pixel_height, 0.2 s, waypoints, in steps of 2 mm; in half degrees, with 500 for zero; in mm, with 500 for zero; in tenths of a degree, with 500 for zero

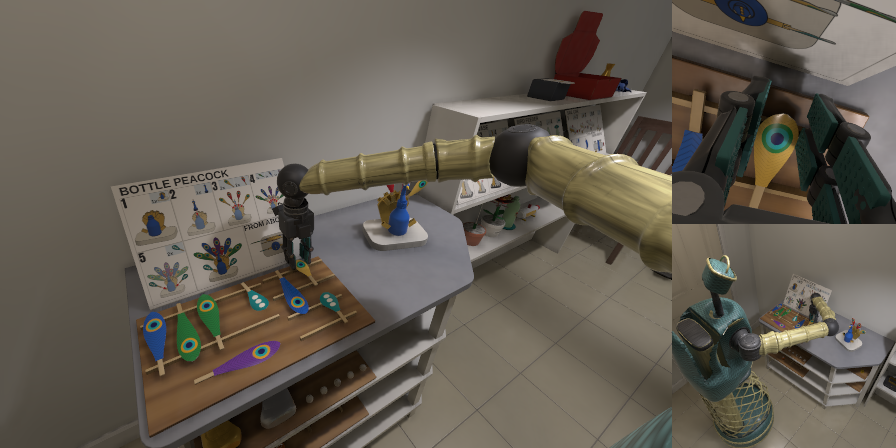R -83 553 682, 1 100 -1, 84 0 54, 33. Base. Camera 1376, 2 54 84, 100 -4 0

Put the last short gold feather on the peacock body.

R298250422507496504492 B500500500
